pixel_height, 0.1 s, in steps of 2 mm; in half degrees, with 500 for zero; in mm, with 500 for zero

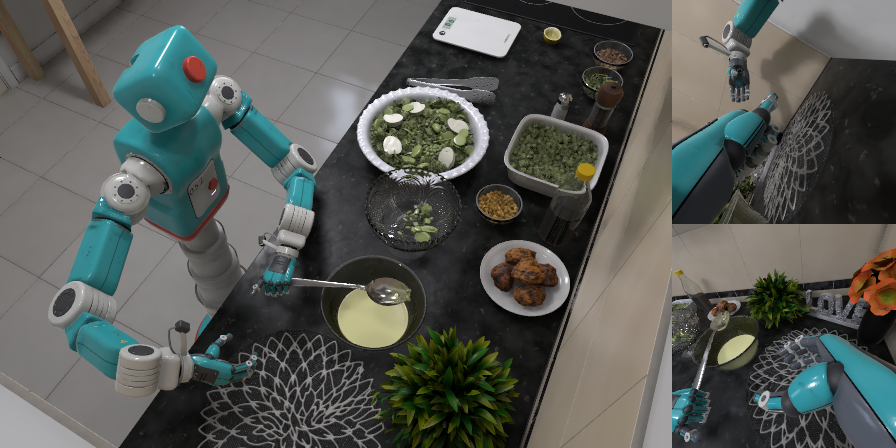R -190 836 350, 41 50 76, 79 23 -58, 41, tips 10 6 82, 14 56 82, 3 56 82, -8 56 81, -18 58 72. L -164 964 499, -8 84 -54, 34 53 78, 0, tips 36 -66 51, 15 -31 37, 3 -30 35, -8 -28 32, -20 -28 31. Camera 1936, -4 82 58, 100 4 0

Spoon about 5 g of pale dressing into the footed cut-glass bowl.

R239347550500500500501t500500500i500499500r500500500 L272300486500500499500t500500500i500497499m500497499r500497499l500498499
